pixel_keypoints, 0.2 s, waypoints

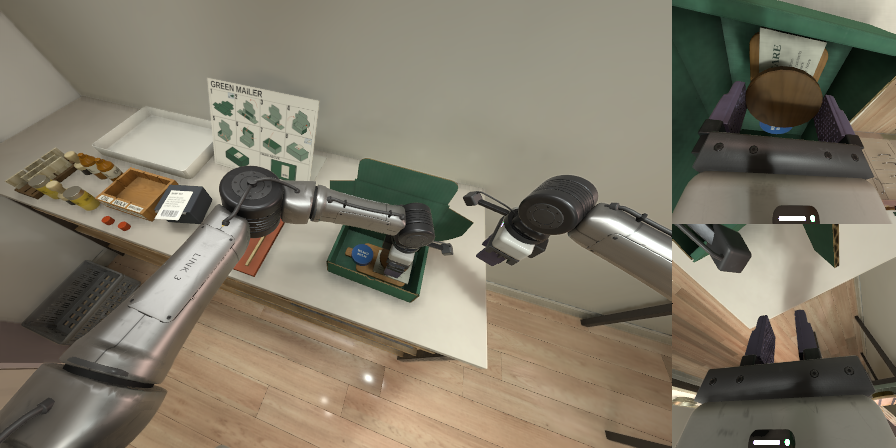R 343 61 497, 0 53 85, 63 -66 41, 28. L 167 94 623, 0 53 85, -37 79 -49, 84. Base. Head 18 58. Camera 1475, 0 -53 -85

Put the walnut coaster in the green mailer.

R692497499 L567527545552577543560534533 B500500500
